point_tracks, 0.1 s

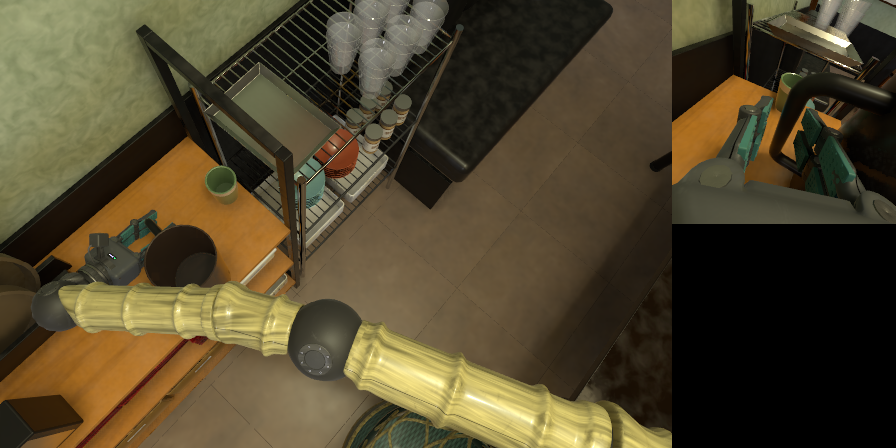R -367 11 958, 48 -57 67, 83 53 -14, 38. Camera 938, 6 -30 -95
0: (111.0, 264.8, 0.878)
1: (146.5, 221.0, 0.963)
2: (168.5, 236.1, 0.954)

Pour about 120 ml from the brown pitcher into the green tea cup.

0: (111.0, 264.7, 0.878)
1: (146.5, 220.9, 0.963)
2: (168.5, 236.0, 0.955)
